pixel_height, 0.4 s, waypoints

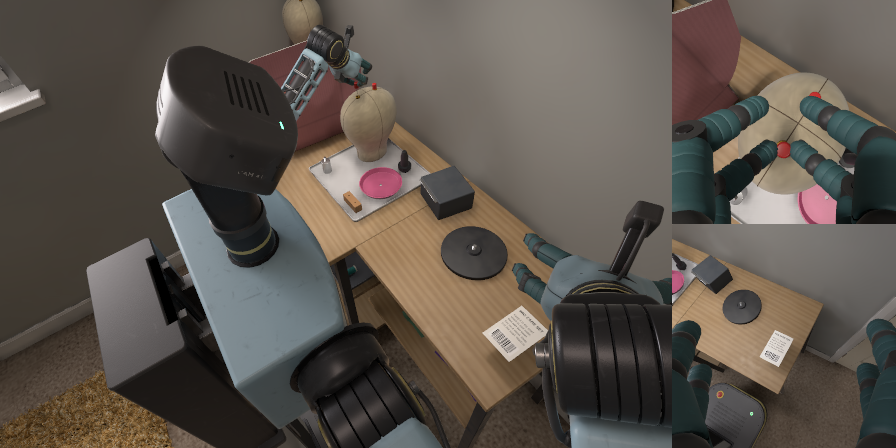R 216 405 228, 38 67 63, 85 1 -52, 112, tips 19 -66 131, 19 66 131, -19 66 131, -19 -66 131. L -30 630 1061, 28 77 58, 90 0 -43, 21, tips 19 19 131, 19 -18 131, -19 -12 129, -19 12 130. Base. Camera 934, -11 77 63, 99 14 0

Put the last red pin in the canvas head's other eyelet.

R589277529 L357078293500500500501t500500500i500500500m500517492r500483492 B500500500
